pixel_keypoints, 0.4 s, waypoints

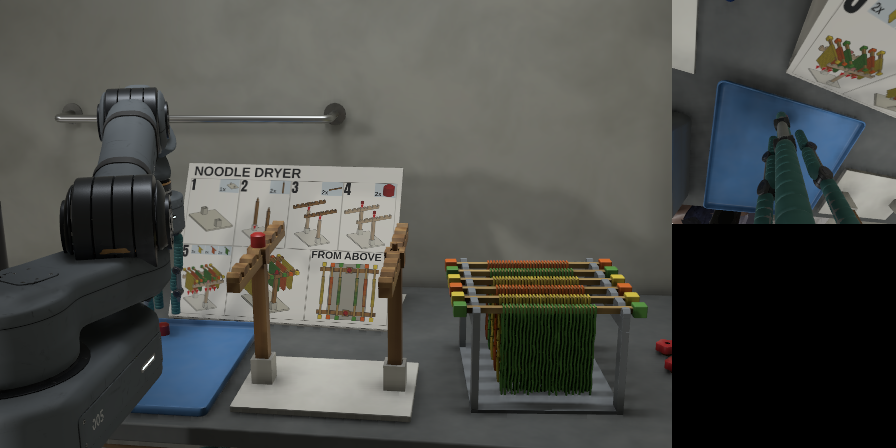R -306 143 1500, 2 96 26, 63 -22 75, 36. Base. Camera 581, -2 -97 -26

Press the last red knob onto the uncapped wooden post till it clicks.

R321526501313631501338617501 B500500500
